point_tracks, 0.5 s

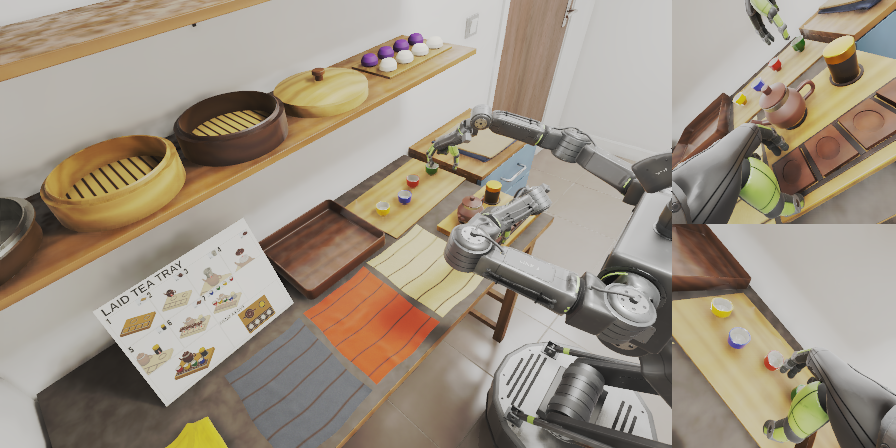R 391 -217 1416, 10 75 65, -88 -24 41, 69, tips 15 5 124, 24 89 125, 6 89 125, -10 40 66, -22 39 59. L 494 33 1228, 11 75 65, 67 43 -61, 63, tips 15 -7 124, 24 -86 126, 6 -86 125, -10 -41 65, -22 -39 59. Base. Camera 939, -11 -75 -66
0: (444.8, 134.3, 1.338)
1: (454.0, 166.0, 1.398)
2: (429.9, 161.7, 1.434)
3: (0.015, 0.005, 0.124)
4: (0.024, 0.089, 0.125)
5: (0.006, 0.089, 0.125)
6: (-0.010, 0.040, 0.066)
7: (-0.022, 0.039, 0.059)
10: (496.3, 203.7, 1.150)
11: (502.6, 239.3, 1.203)
12: (478.7, 227.7, 1.253)
13: (0.015, -0.007, 0.124)
14: (0.024, -0.086, 0.126)
15: (0.006, -0.086, 0.125)
16: (-0.010, -0.041, 0.065)
17: (-0.022, -0.039, 0.059)
base: (0.000, 0.000, 0.000)

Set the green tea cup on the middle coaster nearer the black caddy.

0: (445.5, 134.6, 1.353)
1: (454.1, 166.2, 1.413)
2: (430.9, 161.2, 1.451)
4: (0.024, 0.088, 0.125)
7: (-0.021, 0.039, 0.059)
10: (486.8, 193.4, 1.107)
11: (493.8, 231.3, 1.158)
12: (468.8, 218.3, 1.213)
13: (0.015, -0.005, 0.124)
14: (0.024, -0.089, 0.126)
15: (0.006, -0.089, 0.125)
16: (-0.010, -0.040, 0.065)
17: (-0.021, -0.039, 0.060)
